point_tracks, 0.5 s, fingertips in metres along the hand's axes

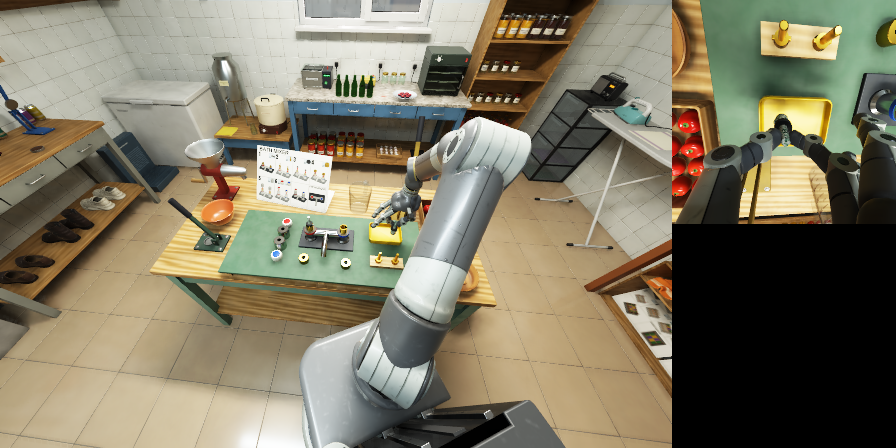R 262 -7 970, -8 65 76, -99 -13 1, 6, tips 0 -14 176, 30 99 175, 0 15 177, -30 95 177. Base. Head -19 49. Camera 896, 0 -66 -75
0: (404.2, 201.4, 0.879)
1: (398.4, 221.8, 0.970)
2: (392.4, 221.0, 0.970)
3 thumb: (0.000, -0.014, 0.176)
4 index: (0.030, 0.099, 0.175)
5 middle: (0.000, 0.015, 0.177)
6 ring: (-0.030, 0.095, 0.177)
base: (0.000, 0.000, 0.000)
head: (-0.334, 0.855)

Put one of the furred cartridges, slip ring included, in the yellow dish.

0: (403.8, 202.5, 0.884)
1: (397.5, 222.6, 0.975)
2: (392.9, 222.0, 0.975)
3 thumb: (0.000, -0.002, 0.170)
4 index: (0.030, 0.098, 0.175)
5 middle: (0.000, -0.005, 0.168)
head: (-0.332, 0.857)
